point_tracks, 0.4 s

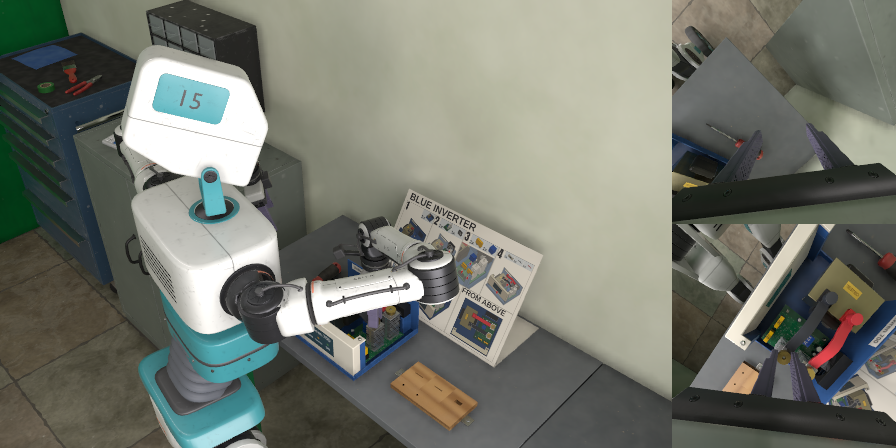R 95 229 1701, 3 82 57, 31 -55 77, 23. L -185 -23 1965, 23 61 76, -17 -74 65, 80. Base. Camera 1285, -4 -82 -58
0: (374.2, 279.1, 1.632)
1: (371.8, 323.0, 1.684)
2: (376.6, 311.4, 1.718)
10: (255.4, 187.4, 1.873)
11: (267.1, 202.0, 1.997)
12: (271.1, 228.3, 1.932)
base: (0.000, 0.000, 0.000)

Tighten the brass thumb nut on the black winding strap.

0: (374.1, 279.1, 1.632)
1: (370.3, 318.0, 1.699)
2: (378.1, 316.2, 1.703)
10: (255.4, 187.5, 1.873)
11: (267.1, 202.0, 1.997)
12: (271.1, 228.4, 1.932)
